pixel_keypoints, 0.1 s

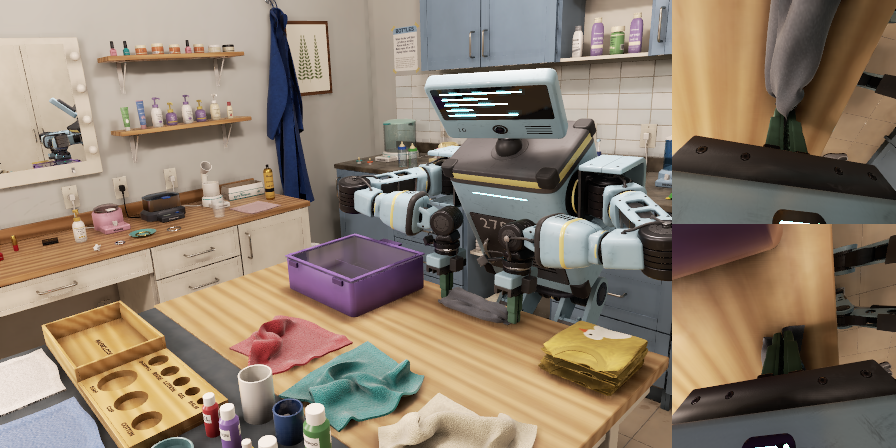R 304 191 1449, 5 96 26, 78 -20 59, 3. L 435 228 1287, 4 97 26, 78 -19 60, 4. Base. Camera 619, -7 -96 -27

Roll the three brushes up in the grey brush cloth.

R611539504609602507612599504 L680568505681634507675639504 B500500500
